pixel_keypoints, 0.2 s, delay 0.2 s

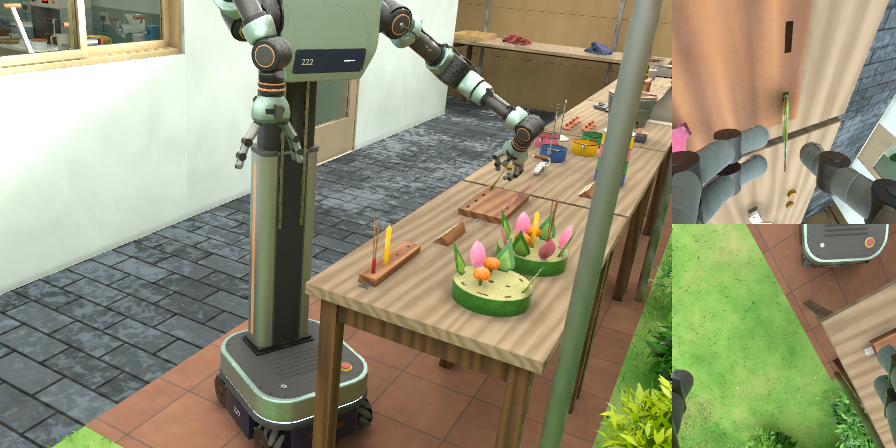R -152 -149 1536, -6 93 37, 84 -15 52, 126, tips 0 -75 146, 12 74 147, -12 74 147. L 579 -182 2326, -14 50 85, -73 -63 25, 22, tips 0 20 145, 12 -19 147, -12 -19 146. Base. Camera 763, 6 -93 -37

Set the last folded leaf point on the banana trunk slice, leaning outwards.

L678389501661416500669425501t500497500i500505499m500504500 B500500500
